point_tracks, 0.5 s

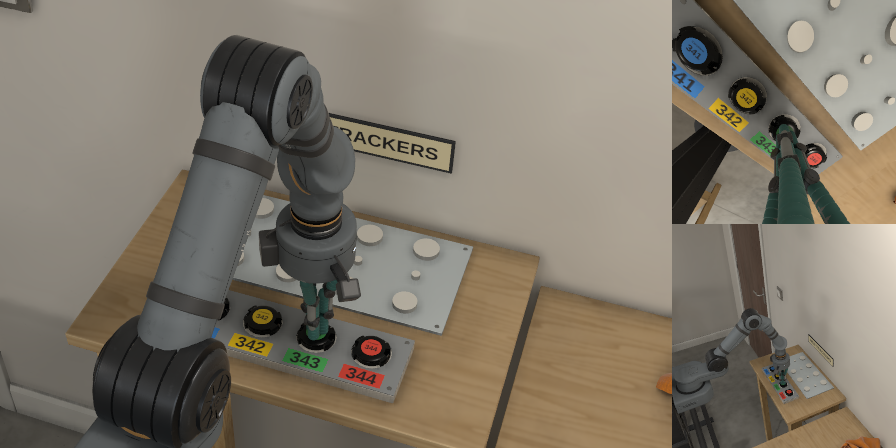R -27 140 1409, -2 72 69, 34 -65 68, 2. Base. Camera 1104, 1 -73 -69
0: (315.2, 264.8, 1.326)
1: (312.1, 331.5, 1.402)
2: (317.8, 320.1, 1.416)
base: (0.000, 0.000, 0.000)

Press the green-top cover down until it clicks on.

0: (314.9, 262.4, 1.325)
1: (312.0, 329.2, 1.401)
2: (317.3, 318.9, 1.415)
